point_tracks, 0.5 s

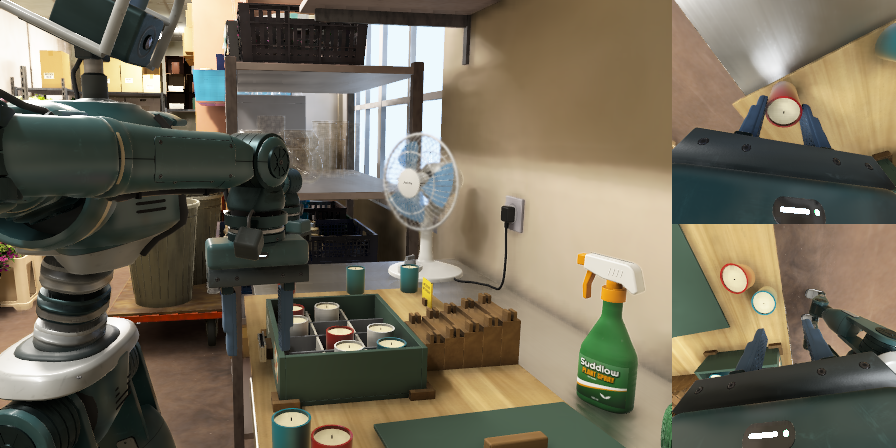R -90 136 663, -1 99 16, -96 4 -27, 50. L -118 107 1358, 0 99 17, 87 9 -48, 45. Base. Camera 407, 1 -99 -16
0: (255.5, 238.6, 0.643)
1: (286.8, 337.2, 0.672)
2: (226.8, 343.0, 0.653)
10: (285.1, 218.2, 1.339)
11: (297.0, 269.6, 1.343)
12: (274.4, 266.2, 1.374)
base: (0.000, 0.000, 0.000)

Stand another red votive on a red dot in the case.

0: (255.5, 238.9, 0.643)
1: (286.9, 337.4, 0.672)
2: (226.9, 343.2, 0.653)
10: (296.3, 197.0, 1.272)
11: (307.3, 251.1, 1.276)
12: (286.4, 248.1, 1.307)
